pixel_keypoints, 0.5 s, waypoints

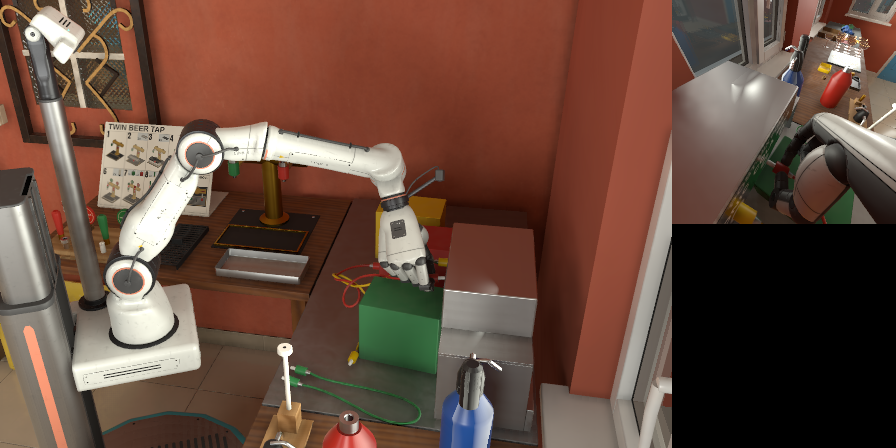R 221 134 1580, 42 71 57, -13 66 -74, 4, tips 26 48 155, 26 81 157, 9 65 88, -14 62 78, -32 60 71. Base. Camera 1072, -2 -88 -48

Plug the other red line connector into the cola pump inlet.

R578535498596582498596590501t503516491i503486492m500500501r500500500l501499501
